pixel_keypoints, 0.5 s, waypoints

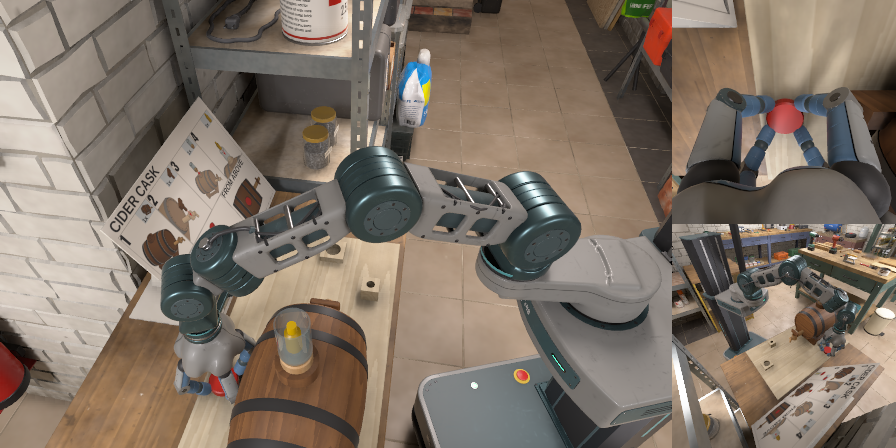R -201 271 835, 1 70 71, 57 58 -58, 44, tips 0 -30 157, 32 0 157, 0 33 157, -31 0 157. Base. Camera 812, -1 -70 -71

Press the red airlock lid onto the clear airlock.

R357648444368690446380723454t500529484i457500474m500456474r543500473 B500500500
